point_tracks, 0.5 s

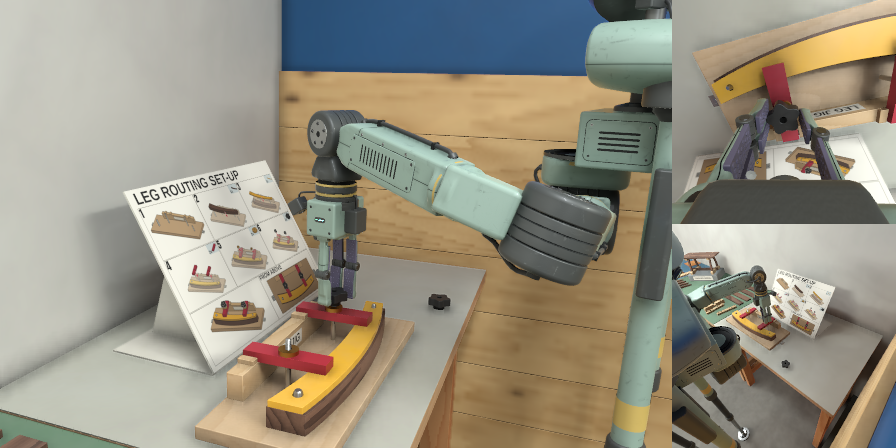R -3 103 943, -2 97 24, -55 18 -81, 39. Base. Camera 424, 2 -97 -23
0: (334.6, 214.5, 0.915)
1: (343.1, 283.4, 0.967)
2: (322.5, 293.5, 0.919)
base: (0.000, 0.000, 0.000)

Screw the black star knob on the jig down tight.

0: (334.1, 214.7, 0.915)
1: (347.0, 282.8, 0.971)
2: (317.5, 294.7, 0.915)
